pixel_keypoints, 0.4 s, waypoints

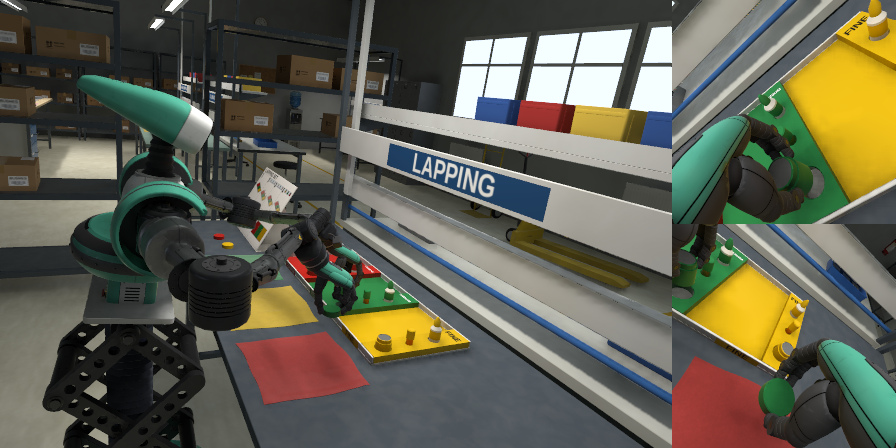R -9 204 1118, -11 95 28, 93 -1 37, 37, tips 15 19 124, 24 72 126, 6 71 126, -10 43 56, -22 42 51. L 29 182 1378, -11 95 28, -91 1 -41, 35, tips 15 -20 125, 24 -69 125, 6 -72 125, -10 -43 56, -22 -42 51. Base. Camera 1491, 11 -96 -27

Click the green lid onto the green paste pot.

R501555500487624502503622497t501515497i500492498m500494499r500499500l500500500 L514538502502595504515593500t501487497i499506499m500508497r500500500l500500500 B500500500
